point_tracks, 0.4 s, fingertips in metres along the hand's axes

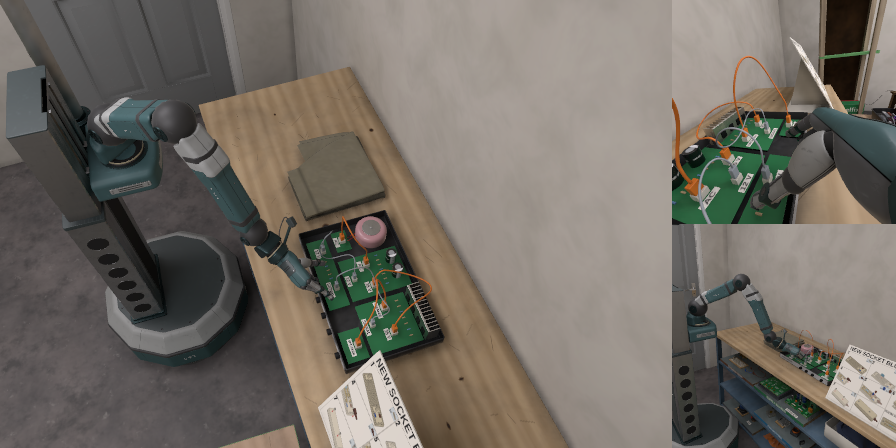R -29 153 1491, 74 26 62, 23 77 -60, 66, tips 17 -8 124, 15 103 125, 7 43 74. Base. Camera 1410, 0 -55 -83
0: (289.6, 269.9, 1.417)
1: (320.9, 266.1, 1.517)
2: (327.8, 292.2, 1.465)
3 thumb: (0.017, -0.008, 0.124)
4 index: (0.015, 0.103, 0.125)
5 middle: (0.007, 0.043, 0.074)
base: (0.000, 0.000, 0.000)

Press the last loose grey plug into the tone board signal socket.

0: (271.7, 260.3, 1.364)
1: (306.1, 257.5, 1.463)
2: (311.6, 285.6, 1.410)
3 thumb: (0.015, -0.011, 0.123)
4 index: (0.015, 0.105, 0.124)
5 middle: (0.007, 0.043, 0.073)
